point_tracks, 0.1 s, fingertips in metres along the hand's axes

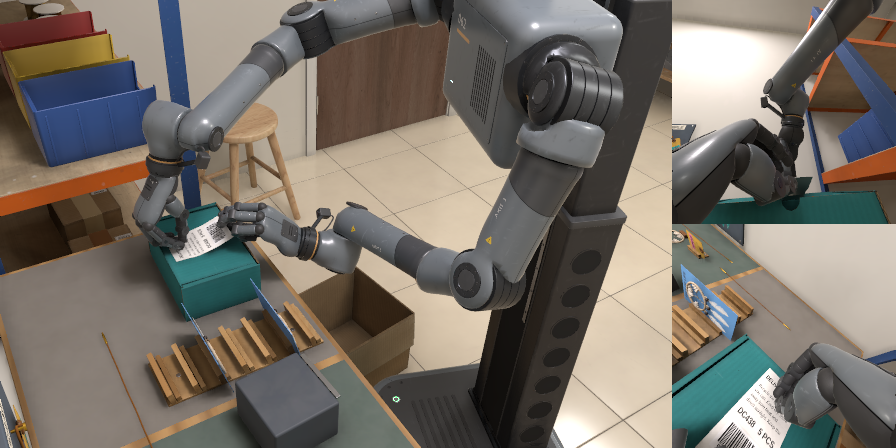R -289 31 1259, 31 67 68, -72 63 -29, 0, tips 15 39 121, 24 49 123, 6 48 123, -13 50 120. L -201 -3 1284, -97 4 25, 24 49 84, 13, tips 17 -32 124, 25 -62 124, 6 -61 124, -13 -40 66. Base. Camera 1677, 3 -80 -60
0: (144.6, 194.5, 1.177)
1: (181.7, 236.5, 1.261)
2: (173.1, 243.4, 1.256)
3 thumb: (0.015, 0.039, 0.121)
4 index: (0.024, 0.049, 0.123)
5 middle: (0.006, 0.048, 0.123)
6 ring: (-0.013, 0.050, 0.120)
10: (288.4, 218.9, 1.254)
11: (230.6, 225.9, 1.298)
12: (224.1, 217.3, 1.270)
13 thumb: (0.017, -0.032, 0.124)
14 index: (0.025, -0.062, 0.124)
15 middle: (0.006, -0.061, 0.124)
16 ring: (-0.013, -0.040, 0.066)
base: (0.000, 0.000, 0.000)

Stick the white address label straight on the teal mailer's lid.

0: (148.1, 195.8, 1.184)
1: (184.9, 237.4, 1.268)
2: (176.4, 244.3, 1.262)
3 thumb: (0.015, 0.041, 0.121)
4 index: (0.024, 0.055, 0.125)
5 middle: (0.006, 0.053, 0.126)
6 ring: (-0.013, 0.051, 0.121)
10: (295.9, 217.8, 1.237)
11: (238.7, 227.0, 1.288)
12: (229.2, 214.1, 1.247)
13 thumb: (0.017, -0.022, 0.124)
14 index: (0.026, -0.072, 0.124)
15 middle: (0.006, -0.071, 0.124)
